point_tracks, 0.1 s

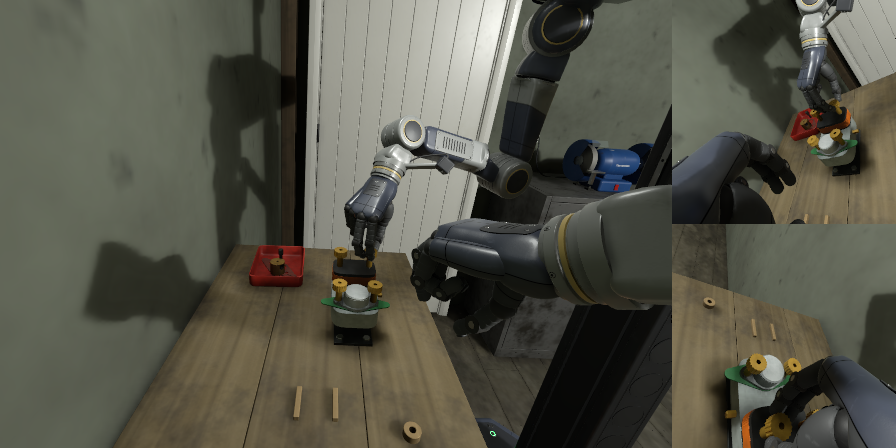R 68 51 638, -6 92 39, -56 29 -77, 17, tips 15 30 124, 24 62 125, 6 63 125, -10 43 56, -22 42 51. L 115 84 338, -22 76 61, 48 63 -61, 32, tips 15 -23 124, 24 -70 126, 7 -70 125, -10 -40 66, -21 -39 60. Base. Camera 430, 6 -92 -39
0: (377.0, 190.0, 0.591)
1: (374.6, 245.7, 0.653)
2: (365.4, 252.5, 0.624)
3: (0.015, 0.030, 0.124)
4: (0.024, 0.062, 0.125)
5: (0.006, 0.063, 0.125)
6: (-0.010, 0.043, 0.056)
7: (-0.022, 0.042, 0.051)
10: (509.6, 214.6, 0.265)
11: (464.1, 325.3, 0.323)
12: (429.5, 286.2, 0.354)
13: (0.015, -0.023, 0.124)
14: (0.024, -0.070, 0.126)
15: (0.007, -0.070, 0.125)
16: (-0.010, -0.040, 0.066)
17: (-0.021, -0.039, 0.060)
base: (0.000, 0.000, 0.000)

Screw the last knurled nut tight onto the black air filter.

0: (377.1, 190.4, 0.590)
1: (374.8, 248.3, 0.643)
2: (365.5, 250.6, 0.632)
3: (0.017, 0.046, 0.119)
4: (0.023, 0.056, 0.123)
5: (0.006, 0.054, 0.122)
6: (-0.011, 0.043, 0.055)
7: (-0.021, 0.041, 0.051)
10: (509.7, 214.7, 0.265)
11: (464.3, 325.6, 0.322)
12: (429.5, 286.2, 0.354)
13: (0.016, -0.023, 0.124)
14: (0.024, -0.070, 0.125)
15: (0.007, -0.071, 0.125)
16: (-0.010, -0.041, 0.065)
17: (-0.021, -0.039, 0.059)
